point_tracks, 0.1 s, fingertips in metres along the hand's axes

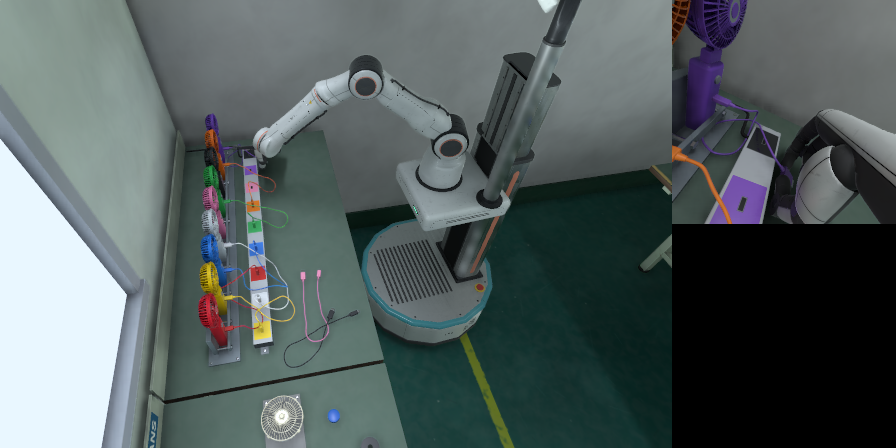R -308 -260 1678, -17 53 83, -6 -85 53, 0, tips 24 50 154, 26 81 156, 10 63 90, -14 59 80, -31 59 73. Base. Camera 1137, -1 -64 -77
0: (261.6, 140.4, 1.578)
1: (261.1, 162.4, 1.672)
2: (261.3, 158.7, 1.683)
3 thumb: (0.024, 0.050, 0.154)
4 index: (0.026, 0.081, 0.156)
5 middle: (0.010, 0.063, 0.090)
6 ring: (-0.014, 0.059, 0.080)
7 little: (-0.031, 0.059, 0.073)
base: (0.000, 0.000, 0.000)

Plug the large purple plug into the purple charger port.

0: (262.7, 136.5, 1.565)
1: (262.2, 158.9, 1.659)
2: (262.4, 155.2, 1.670)
3 thumb: (0.026, 0.065, 0.147)
4 index: (0.029, 0.068, 0.149)
5 middle: (0.009, 0.064, 0.089)
6 ring: (-0.015, 0.061, 0.079)
7 little: (-0.031, 0.060, 0.072)
